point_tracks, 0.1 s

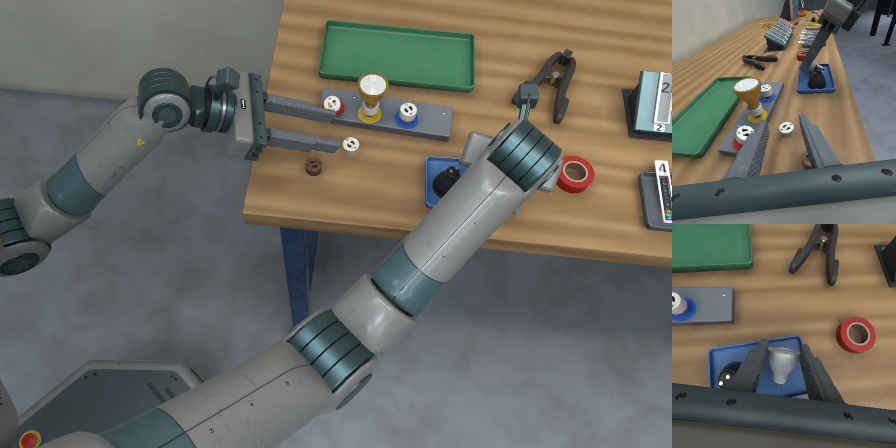R 263 -92 960, 16 -5 99, 94 33 -14, 48. L -12 -150 954, 89 9 45, 13 89 -44, 48. Camera 845, 3 -45 -89
0: (506.7, 161.9, 0.841)
1: (477.1, 159.2, 0.964)
2: (518.3, 172.4, 0.955)
10: (256.9, 116.6, 0.900)
11: (330.2, 147.2, 0.940)
12: (324.9, 112.7, 0.969)

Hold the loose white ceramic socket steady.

0: (506.7, 161.9, 0.841)
1: (479.8, 160.0, 0.963)
2: (515.6, 171.5, 0.955)
10: (256.9, 116.9, 0.900)
11: (330.2, 147.4, 0.940)
12: (324.8, 112.9, 0.969)
